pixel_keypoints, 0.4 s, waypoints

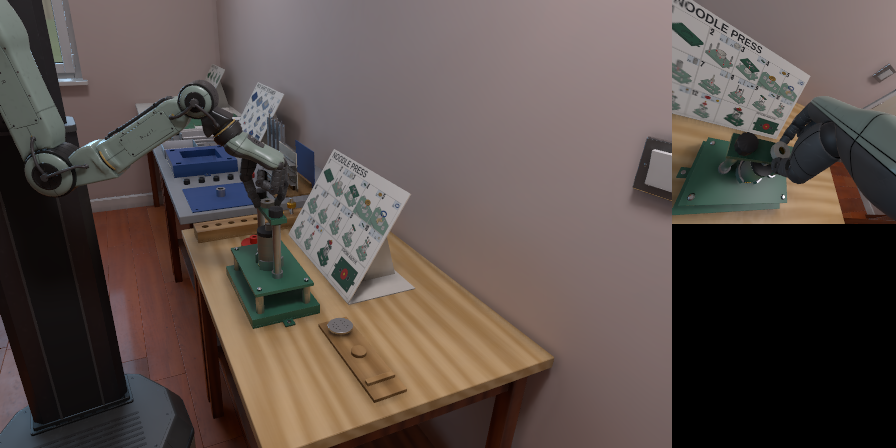R -157 -54 1080, 0 91 40, 100 -2 5, 12, tips 19 35 148, 21 79 149, 8 54 76, -14 51 67. Base. Camera 1397, 3 -91 -40

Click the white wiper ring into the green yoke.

R428388501427465501435464501t503532488i504471489m500500501r500500500 B500500500
